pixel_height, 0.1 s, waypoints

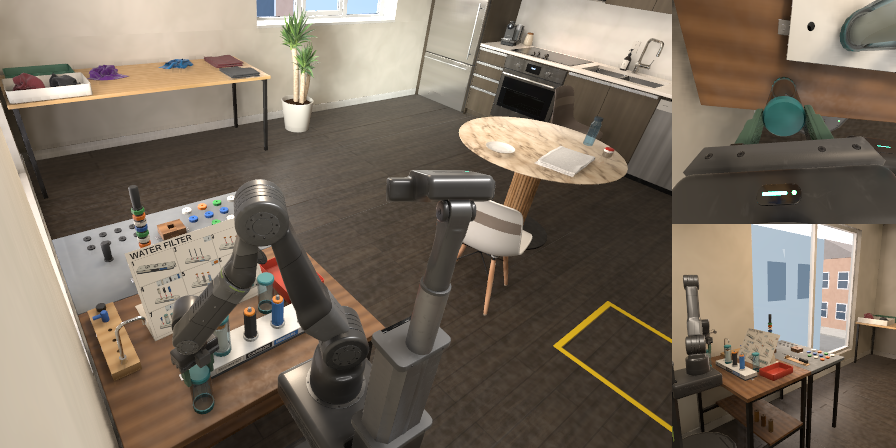R -288 1000 727, 0 100 1, 67 0 74, 57. Base. Camera 1141, 4 56 83, 100 -8 0

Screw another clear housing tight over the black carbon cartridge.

R197371148500500500488 B500500500
